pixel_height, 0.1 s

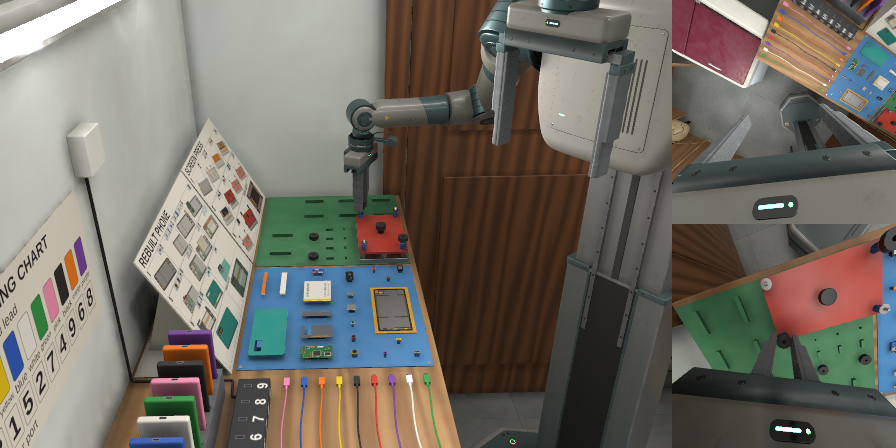R 57 771 1609, 0 100 0, -42 0 -91, 26. L 253 281 736, 0 100 0, -62 0 79, 128. Base. Camera 843, -1 46 89, 100 2 0

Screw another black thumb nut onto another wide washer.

R360204070500559500496 L546148562500500500500 B500500500
